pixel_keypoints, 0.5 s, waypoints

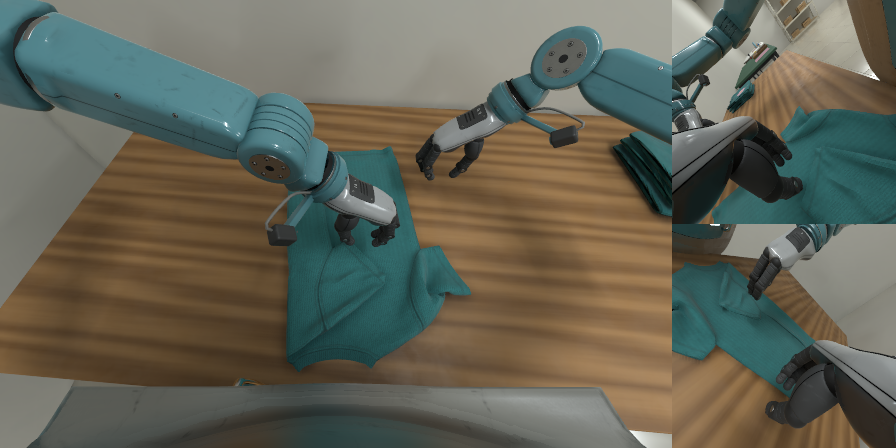R 210 -102 500, 8 50 86, -99 -1 10, 28, tips 15 25 124, 21 68 125, 4 69 125. L 46 25 421, 0 53 85, -100 5 -3, 28, tips 15 -25 125, 21 -68 125, 4 -69 125. Base. Head 0 58. Camera 463, 0 -53 -85

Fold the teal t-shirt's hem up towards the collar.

R563317727563386689540385682t500500500i500500500m500500500 L655513556604564544633564542t500501500i500500500m500500500 B500500500
